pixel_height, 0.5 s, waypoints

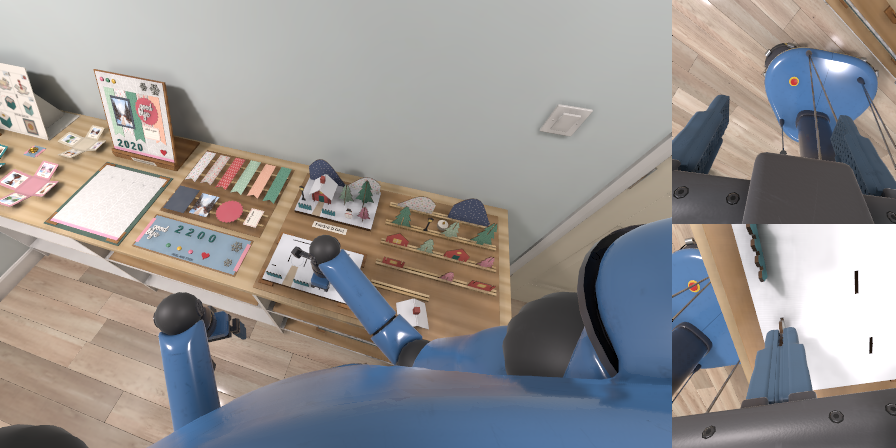R -35 827 314, -3 100 0, 30 1 95, 2. L -285 743 142, 1 100 0, 98 -1 22, 94. Base. Camera 899, 0 84 54, 100 0 0

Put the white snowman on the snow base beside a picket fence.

R323284063500500497498 L221336156500500501500 B500500500
